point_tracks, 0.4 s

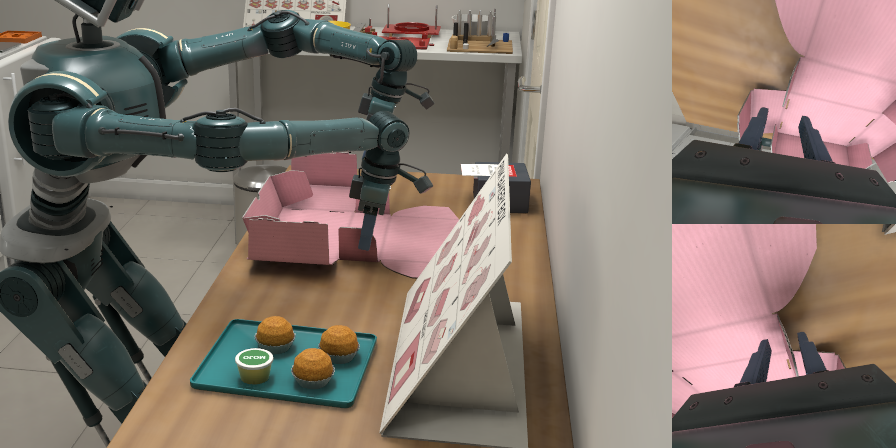R 56 26 1724, -17 90 40, -13 38 -92, 38. L 69 -149 1930, -25 88 41, -14 38 -91, 44. Base. Camera 723, 0 -93 -38
0: (377.2, 177.1, 1.677)
1: (366.6, 231.0, 1.751)
2: (363.5, 243.4, 1.698)
10: (384.4, 96.4, 1.881)
11: (366.8, 155.5, 1.901)
12: (370.2, 145.9, 1.959)
base: (0.000, 0.000, 0.000)

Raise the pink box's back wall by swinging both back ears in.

0: (376.7, 178.1, 1.684)
1: (365.8, 233.6, 1.750)
2: (363.7, 242.2, 1.713)
10: (384.3, 96.2, 1.882)
11: (366.8, 155.4, 1.901)
12: (370.2, 145.8, 1.960)
